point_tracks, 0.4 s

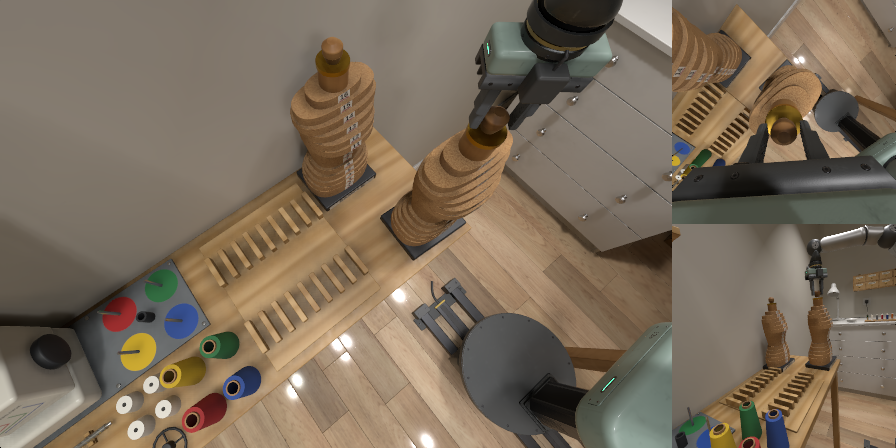R 217 -144 419, 2 34 94, 100 5 -4, 42. Base. Camera 756, -2 -34 -94
0: (551.3, 37.2, 0.306)
1: (471.7, 116.2, 0.421)
2: (518.2, 117.9, 0.418)
base: (0.000, 0.000, 0.000)

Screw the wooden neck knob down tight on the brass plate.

0: (551.3, 37.3, 0.306)
1: (477.5, 115.1, 0.421)
2: (512.3, 119.3, 0.417)
